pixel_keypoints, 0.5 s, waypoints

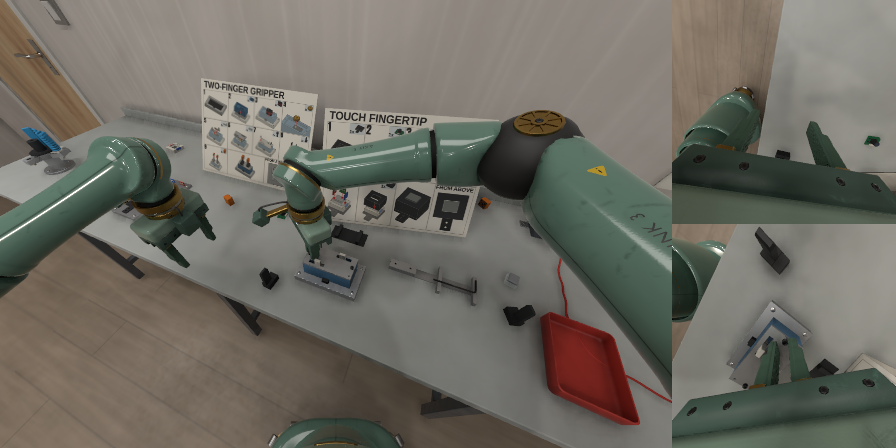R -54 60 524, 0 67 74, -49 -64 59, 14. L -300 52 491, 0 67 75, 38 -69 62, 66. Base. Head 0 48. Camera 503, 0 -67 -74

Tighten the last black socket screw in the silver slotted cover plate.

R470484503478542514471536492 L330475503375513502345558502 B500500501 E500500
